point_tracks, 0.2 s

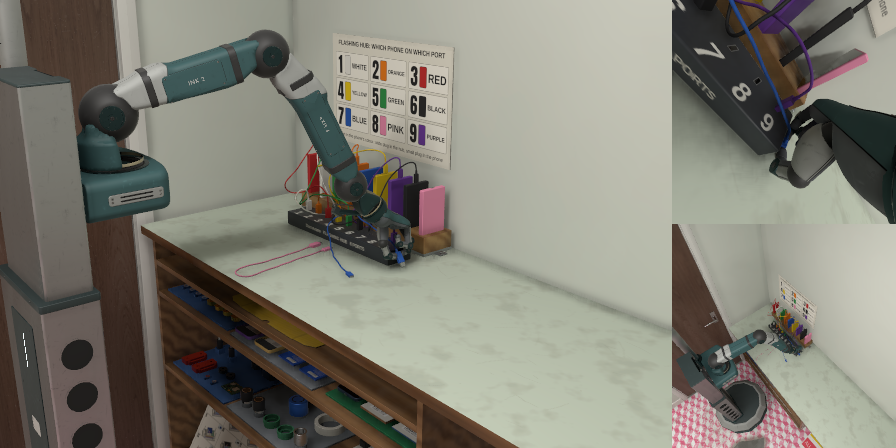R 154 85 1990, 19 97 16, 79 -25 56, 5, tips 17 33 107, 19 59 108, 6 45 63. Base. Camera 732, -1 -95 -32
0: (390.1, 209.6, 1.971)
1: (395.5, 259.8, 1.983)
2: (403.2, 256.9, 1.997)
3: (0.017, 0.033, 0.107)
4: (0.019, 0.059, 0.108)
5: (0.006, 0.045, 0.063)
base: (0.000, 0.000, 0.000)

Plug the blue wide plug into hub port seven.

0: (390.2, 202.5, 1.965)
1: (396.4, 252.6, 1.978)
2: (402.6, 250.3, 1.989)
3: (0.018, 0.039, 0.104)
4: (0.020, 0.052, 0.104)
